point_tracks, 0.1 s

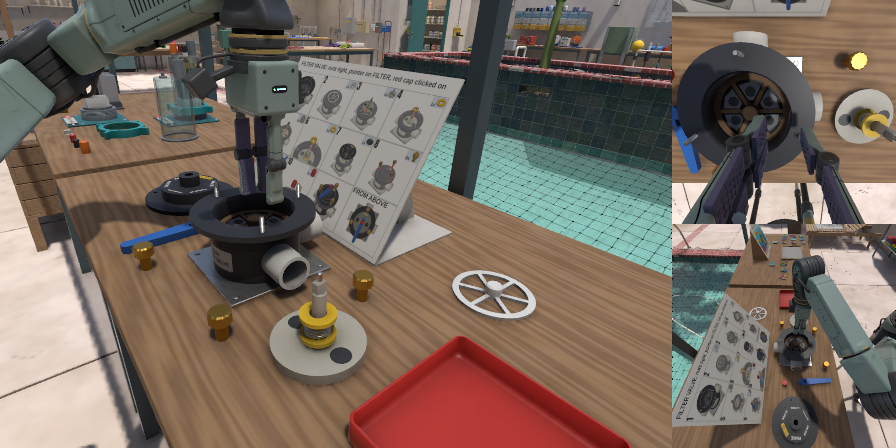R -90 -52 508, -4 90 44, 62 37 -70, 34. Camera 331, 3 -89 -45
0: (259.6, 83.7, 0.455)
1: (254.1, 176.5, 0.527)
2: (275.0, 189.2, 0.489)

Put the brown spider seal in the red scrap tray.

0: (251.4, 89.8, 0.483)
1: (246.9, 176.7, 0.556)
2: (266.0, 189.0, 0.518)
